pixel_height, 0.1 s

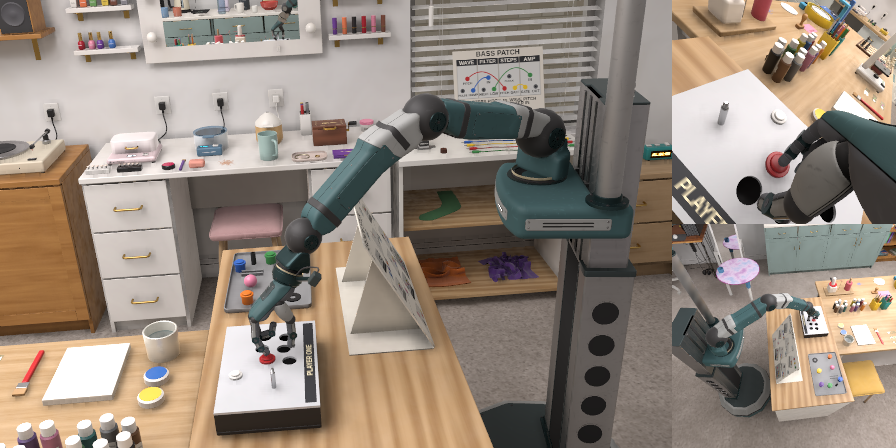R -159 811 1212, 19 98 -10, -96 16 -24, 23, tips 15 20 124, 15 73 125, 7 44 74. Base. Camera 899, -2 41 91, 100 5 0

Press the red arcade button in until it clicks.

R278350075500500499501t500500500i500501500m500500500
